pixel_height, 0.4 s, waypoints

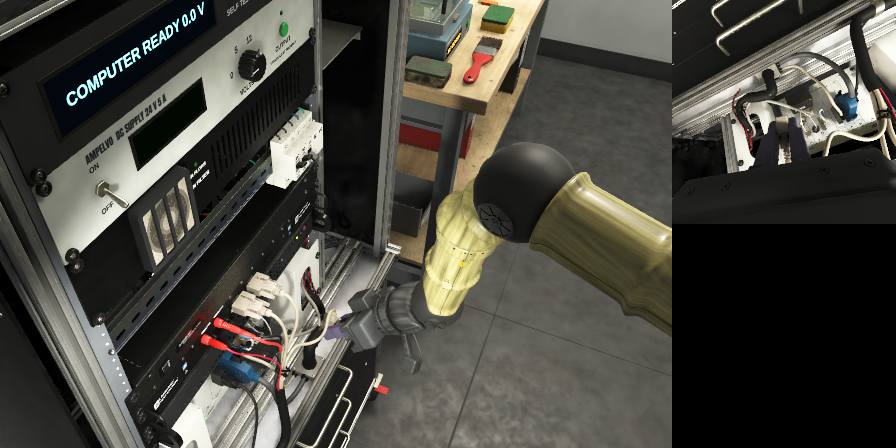R -2 837 624, -67 68 29, -53 -17 -83, 14. Camera 966, 0 69 72, 100 0 0

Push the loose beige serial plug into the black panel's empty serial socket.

R332320151547472511486
